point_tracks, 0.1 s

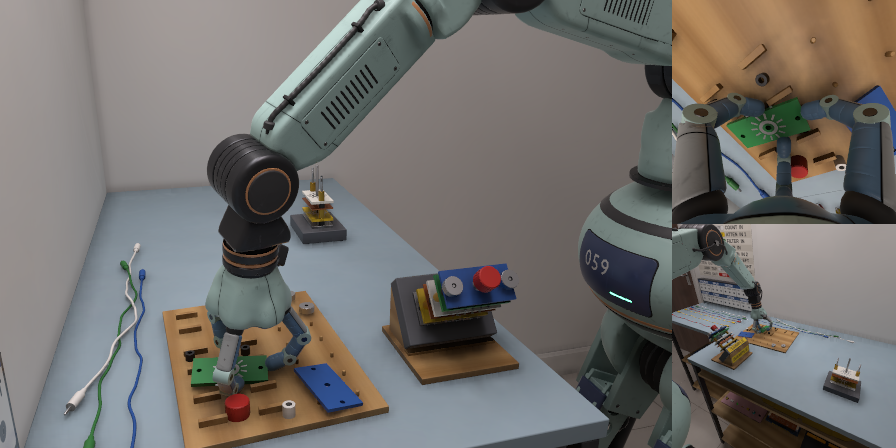R -106 176 707, -9 89 45, 69 38 -61, 46, tips 0 -32 136, 25 14 132, -27 16 133. Base. Camera 405, 0 -95 -32
0: (248.7, 285.9, 0.653)
1: (230.5, 355.7, 0.727)
2: (263.5, 384.7, 0.687)
3: (0.000, -0.032, 0.136)
4: (0.025, 0.014, 0.132)
5: (-0.027, 0.016, 0.133)
base: (0.000, 0.000, 0.000)

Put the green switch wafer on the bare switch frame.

0: (248.4, 279.3, 0.650)
1: (233.9, 353.2, 0.720)
2: (259.1, 375.3, 0.689)
3: (0.000, -0.024, 0.133)
4: (0.016, 0.010, 0.128)
5: (-0.016, 0.009, 0.128)
